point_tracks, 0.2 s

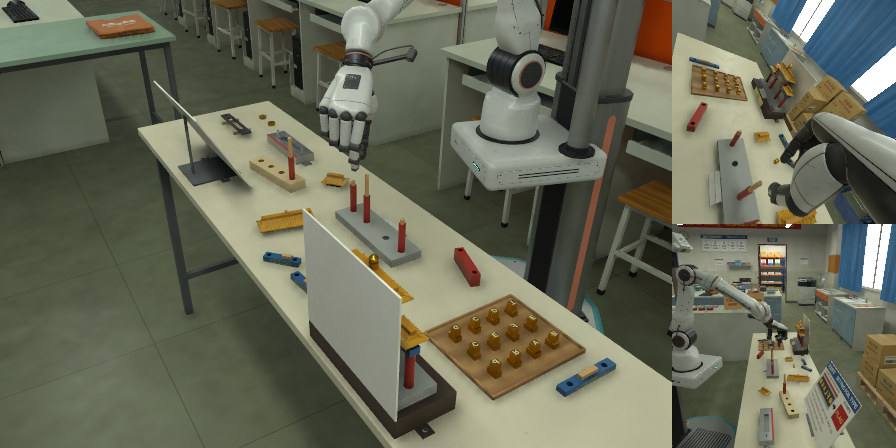R 50 -148 1376, 1 88 48, -27 46 -84, 22, tips 21 36 176, 21 97 178, 9 62 105, -14 57 94, -30 56 85. Base. Camera 781, -2 -86 -52
0: (357.5, 104.0, 1.318)
1: (359.5, 152.8, 1.394)
2: (355.0, 159.9, 1.358)
3: (0.021, 0.036, 0.176)
4: (0.021, 0.097, 0.178)
5: (0.009, 0.062, 0.105)
6: (-0.014, 0.057, 0.094)
7: (-0.030, 0.056, 0.085)
base: (0.000, 0.000, 0.000)

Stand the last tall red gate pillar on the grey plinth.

0: (341.8, 94.0, 1.351)
1: (345.2, 142.1, 1.427)
2: (340.0, 148.8, 1.392)
4: (0.021, 0.096, 0.177)
5: (0.009, 0.062, 0.106)
6: (-0.014, 0.057, 0.093)
7: (-0.029, 0.056, 0.085)
